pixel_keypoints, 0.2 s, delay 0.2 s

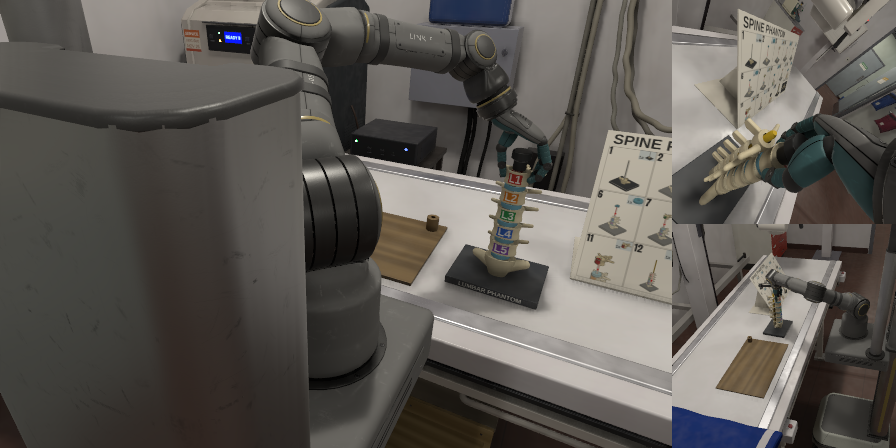R 315 -87 782, 0 88 48, 90 21 -38, 32, tips 15 16 104, 19 61 105, 4 61 104. Base. Camera 515, 1 -88 -47

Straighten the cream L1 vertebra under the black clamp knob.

R694325504668424498691430508t496536485i498484496m501484494 B500500500
